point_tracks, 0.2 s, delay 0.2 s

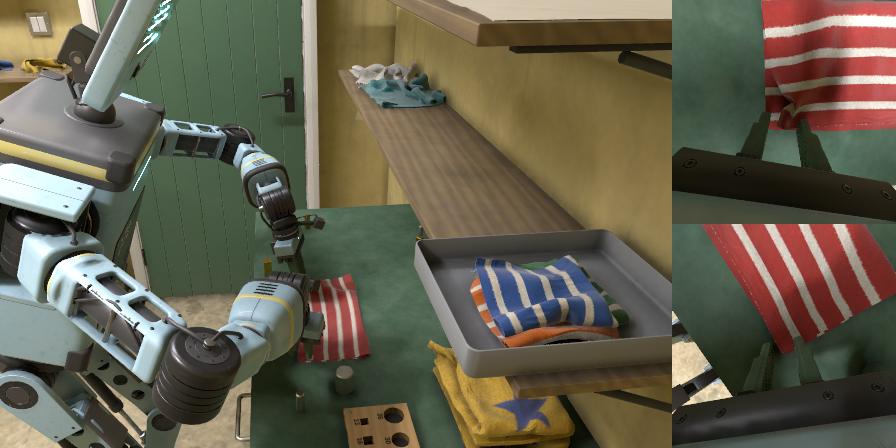R -74 269 1144, 7 70 71, 97 11 -20, 26. L -93 132 1389, 22 87 43, -13 47 -87, 34. Base. Camera 1600, 0 -88 -47
0: (292.7, 317.5, 1.059)
1: (289.5, 348.5, 1.149)
2: (310.4, 351.9, 1.140)
10: (286.4, 234.1, 1.337)
11: (296.6, 280.4, 1.365)
12: (300.6, 268.9, 1.412)
base: (0.000, 0.000, 0.000)

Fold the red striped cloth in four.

0: (292.7, 317.5, 1.059)
1: (289.5, 348.5, 1.149)
2: (310.4, 351.8, 1.140)
10: (286.3, 233.3, 1.338)
11: (296.5, 279.6, 1.366)
12: (300.6, 268.1, 1.413)
